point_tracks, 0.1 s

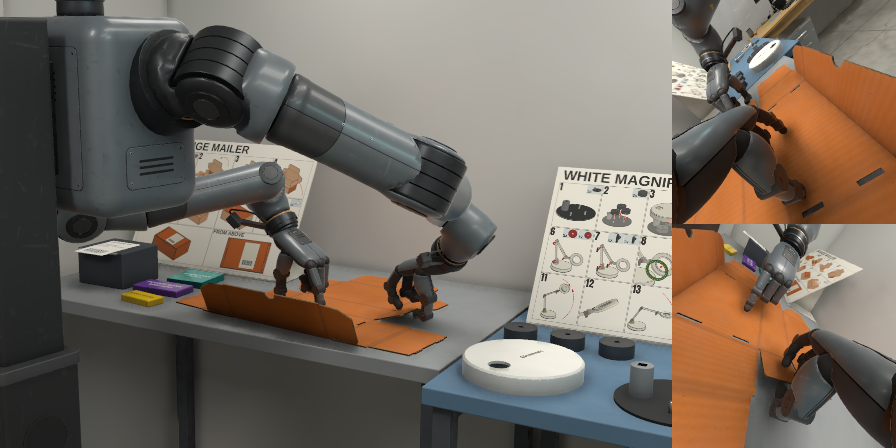R 132 159 1714, -9 94 34, -54 -33 77, 15, tips 19 25 107, 26 70 109, 6 44 75, -13 40 67. L -64 144 1773, -1 98 19, -81 -12 57, 52, tips 17 -2 123, 28 -96 124, 6 -44 75, -13 -40 67. Base. Camera 494, 1 -98 -19
0: (417.4, 250.0, 1.674)
1: (415.0, 316.4, 1.701)
2: (403.2, 308.5, 1.728)
3: (0.019, 0.025, 0.107)
4: (0.026, 0.070, 0.109)
5: (0.006, 0.044, 0.075)
6: (-0.013, 0.040, 0.067)
10: (300.8, 237.5, 1.750)
11: (285.1, 297.9, 1.794)
12: (316.1, 304.4, 1.753)
13: (0.017, -0.002, 0.123)
14: (0.028, -0.096, 0.124)
15: (0.006, -0.044, 0.075)
16: (-0.013, -0.040, 0.067)
base: (0.000, 0.000, 0.000)

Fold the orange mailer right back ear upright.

0: (414.7, 254.6, 1.684)
1: (412.7, 320.9, 1.709)
2: (400.4, 312.5, 1.738)
3: (0.018, 0.024, 0.107)
10: (300.7, 247.6, 1.755)
11: (285.4, 307.6, 1.798)
12: (315.1, 314.3, 1.758)
13: (0.015, -0.005, 0.124)
14: (0.028, -0.098, 0.123)
16: (-0.013, -0.040, 0.066)
base: (0.000, 0.000, -0.001)
